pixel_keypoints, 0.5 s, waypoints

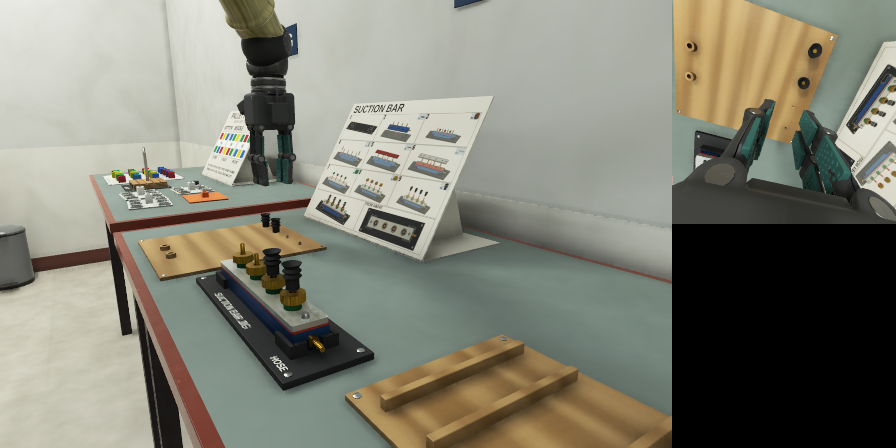R -120 -94 843, 1 97 23, 86 -13 50, 35. Camera 1019, -2 -97 -24

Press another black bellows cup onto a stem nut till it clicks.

R435376578425467578450462576
